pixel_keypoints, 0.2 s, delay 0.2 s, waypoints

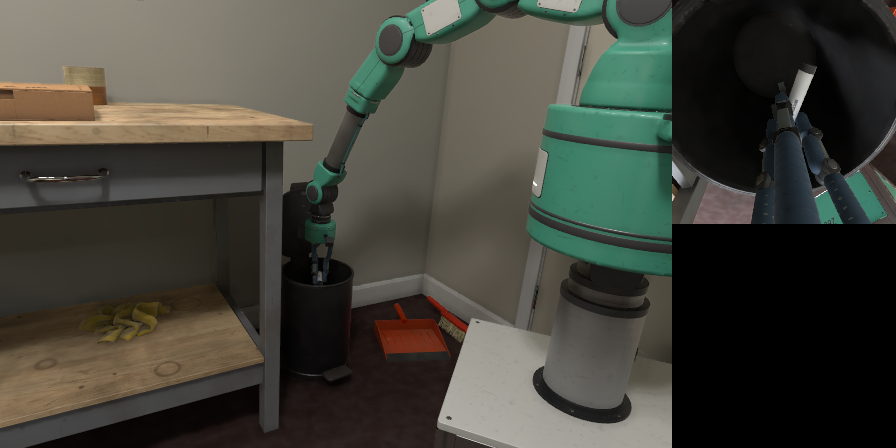R -60 180 1557, -5 95 30, 45 -24 86, 25. Camera 958, 5 -95 -30

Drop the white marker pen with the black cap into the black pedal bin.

R483530500475587489488574511
